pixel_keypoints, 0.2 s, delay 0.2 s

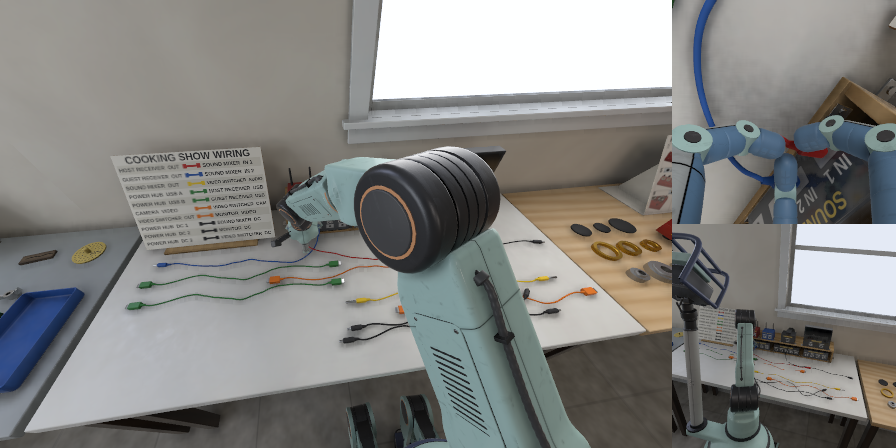R -102 48 753, -5 37 93, -12 -93 36, 12, tips 0 -8 130, 14 9 134, -14 9 134. Base. Head -8 45. Camera 596, 0 -71 -71

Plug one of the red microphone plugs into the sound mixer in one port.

R462494457467527455470509464t500491504i499498499m501498499 B500500500 E500500
